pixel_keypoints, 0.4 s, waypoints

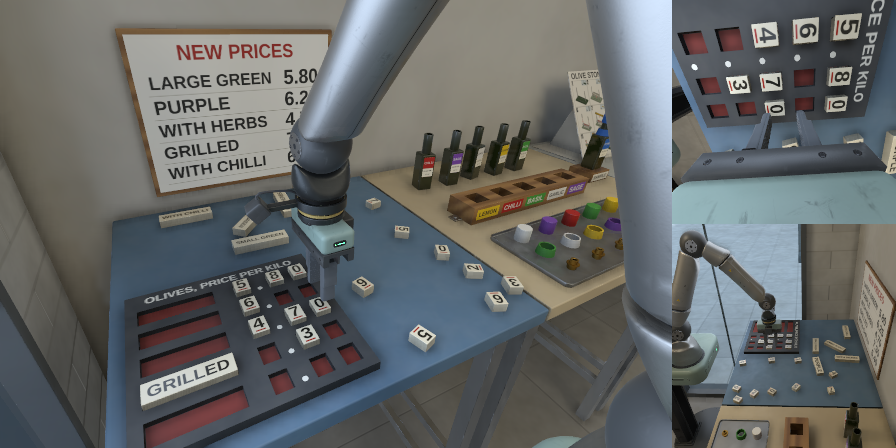R -23 91 559, -2 86 51, -46 -46 76, 36. Base. Camera 413, 2 -86 -50

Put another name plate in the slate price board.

R489416728497516712480494699
